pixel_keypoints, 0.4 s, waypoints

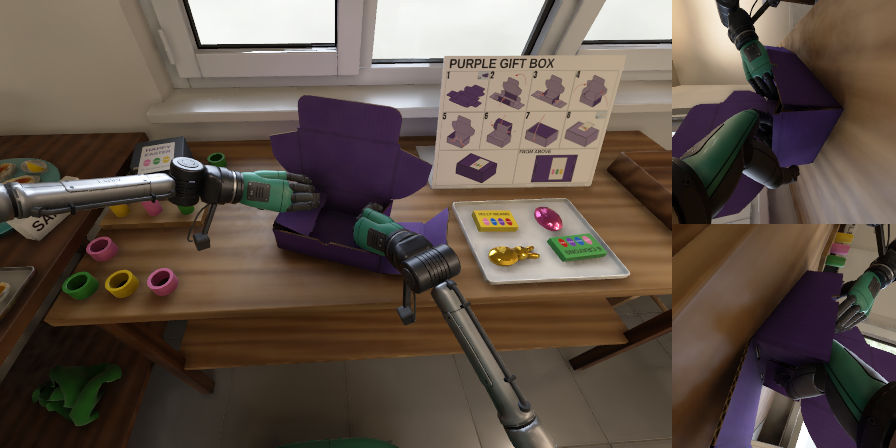R 93 6 619, 31 -27 91, -95 -18 27, 0, tips 17 43 123, 21 55 125, 2 51 126, -12 49 121, -28 50 109. L -92 -52 633, 31 -8 95, -94 -17 30, 63, tips 15 -16 124, 14 -99 123, 0 -89 125, -12 -78 121, -28 -80 109. Base. Head -3 40. Camera 502, 1 -66 -75

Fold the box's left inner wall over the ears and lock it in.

R529537513546507509537504509t502533480i499480490m503488493r501497498 L429473533443469523467476539t500492499i507525502m504511500r500500500l500501500 B500500500
